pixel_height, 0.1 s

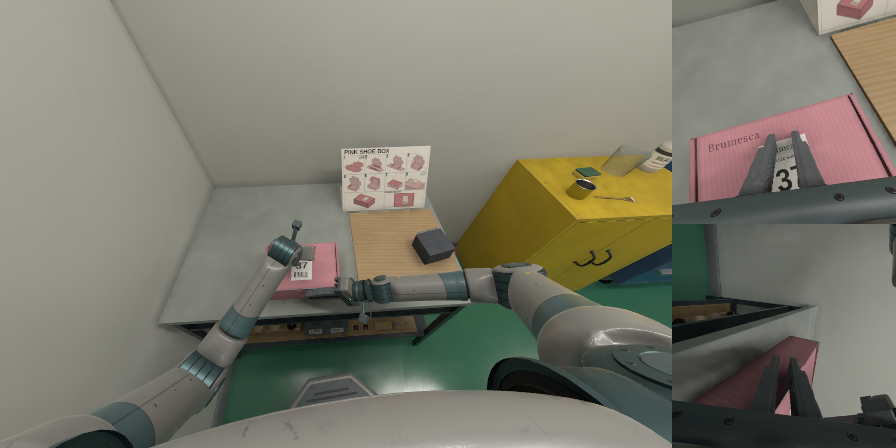R -89 770 316, -91 41 10, -40 -91 4, 15. L -129 734 470, 4 85 53, 100 0 -8, 24. Base. Head -8 50. Camera 835, 0 77 64, 100 0 0

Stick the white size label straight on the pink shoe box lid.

R310294065500500500501 L302255098499500500501 B500500500
